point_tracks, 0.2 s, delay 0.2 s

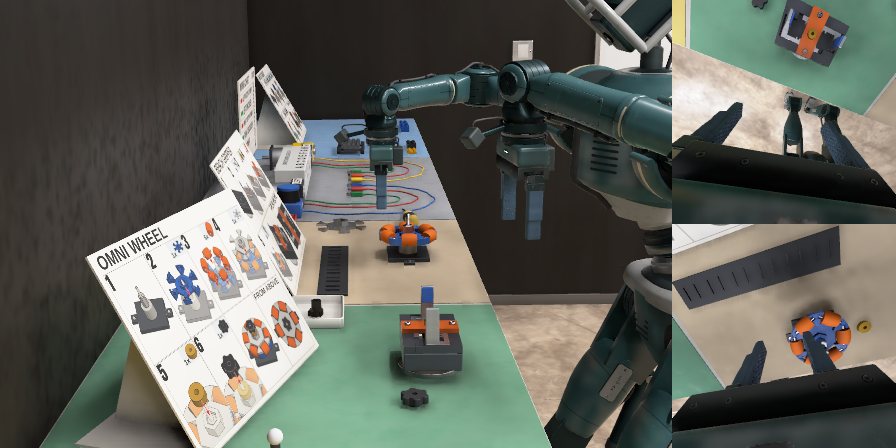R 95 -50 2048, 2 97 25, 5 -25 97, 52. L 276 -4 1468, 2 97 25, -12 -24 96, 110. Base. Camera 1454, -2 -97 -25
0: (380.2, 142.5, 2.018)
1: (380.6, 203.1, 2.013)
2: (380.7, 195.4, 2.083)
10: (521.6, 141.0, 1.439)
11: (506.5, 210.1, 1.531)
12: (532.8, 231.1, 1.406)
base: (0.000, 0.000, 0.000)

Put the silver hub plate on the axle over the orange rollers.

0: (329.0, 132.6, 1.989)
1: (327.7, 194.1, 1.985)
2: (332.4, 186.3, 2.054)
10: (521.3, 141.2, 1.439)
11: (506.2, 210.2, 1.531)
12: (532.5, 231.3, 1.406)
